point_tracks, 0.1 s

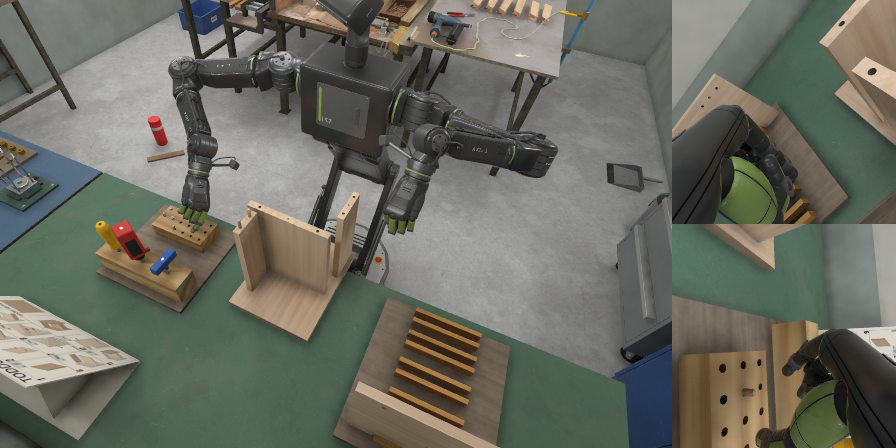R -430 -12 1116, -52 68 51, 37 73 -58, 38, tips 15 10 125, 15 83 125, 6 43 74, -10 40 66, -21 39 59. L 139 10 898, 2 68 74, 57 -62 54, 0, tips 21 -44 81, 18 -47 124, 6 -43 74, -9 -40 66, -22 -39 60. Base. Camera 1778, 6 -64 -77
0: (204.8, 189.9, 1.054)
1: (189.5, 212.1, 1.132)
2: (192.5, 226.2, 1.099)
3: (0.015, 0.010, 0.125)
4: (0.015, 0.083, 0.125)
5: (0.006, 0.043, 0.074)
6: (-0.010, 0.040, 0.066)
7: (-0.021, 0.039, 0.059)
10: (397.6, 190.3, 0.809)
11: (394.7, 224.7, 0.903)
12: (390.7, 229.8, 0.892)
13: (0.021, -0.044, 0.081)
14: (0.018, -0.047, 0.124)
15: (0.006, -0.043, 0.074)
16: (-0.009, -0.040, 0.066)
17: (-0.022, -0.039, 0.060)
base: (0.000, 0.000, 0.000)

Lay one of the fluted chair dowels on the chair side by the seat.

0: (199.3, 189.1, 1.047)
1: (190.5, 213.9, 1.131)
2: (192.7, 224.4, 1.105)
3: (0.015, 0.020, 0.125)
4: (0.015, 0.071, 0.125)
6: (-0.010, 0.040, 0.065)
10: (397.7, 190.3, 0.810)
11: (394.8, 224.7, 0.903)
12: (390.7, 229.9, 0.892)
14: (0.018, -0.048, 0.125)
15: (0.007, -0.044, 0.074)
